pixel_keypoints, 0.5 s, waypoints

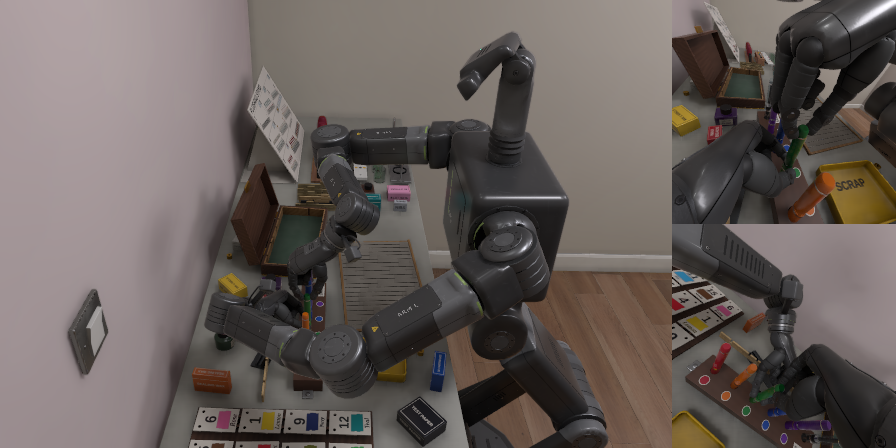R -63 154 1256, -2 83 55, -100 3 -8, 2, tips 16 35 124, 16 59 125, 7 45 72, -10 40 64, -21 40 57. L -68 222 1300, 73 57 37, -1 55 -83, 3, tips 16 -33 124, 16 -59 125, 7 -45 63, -10 -43 56, -22 -42 51. Base. Camera 980, 2 -83 -56

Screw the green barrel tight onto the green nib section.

R470538500476604500463604500t491497500i507503500m500500499r500500500l499500499 L428603500469648502469641498t501490497i501509496m500501500r500501500l501501501
